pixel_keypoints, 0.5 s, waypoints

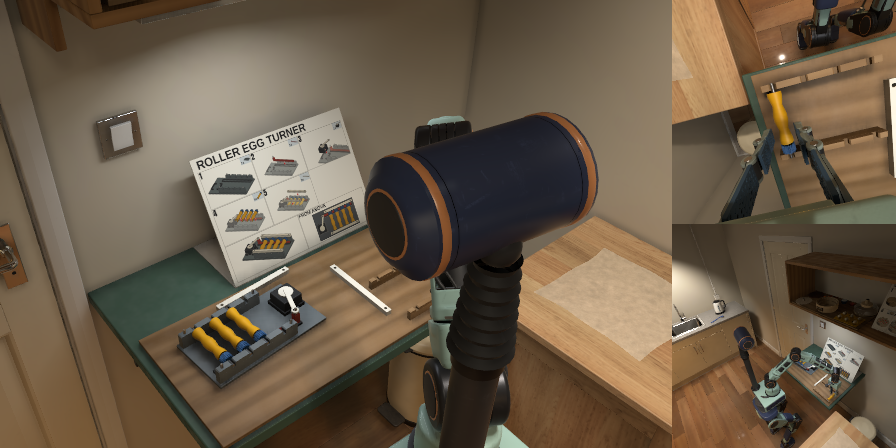R 240 66 1560, 0 81 59, -77 37 -52, 37. Camera 1030, 1 -81 -59

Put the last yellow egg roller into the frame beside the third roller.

R607486506606546501598554510
